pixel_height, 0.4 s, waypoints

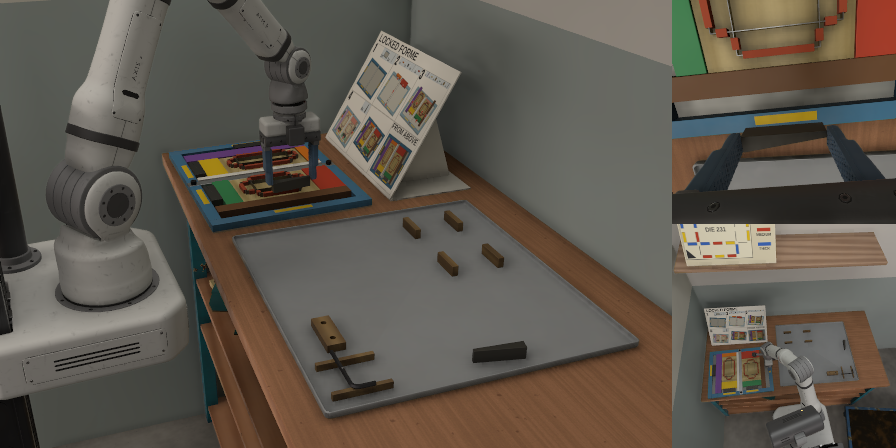R -93 603 1485, 0 100 -1, 94 1 35, 79. Base. Camera 692, 0 43 90, 100 1 0

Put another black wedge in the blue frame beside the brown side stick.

R282182066500498500494
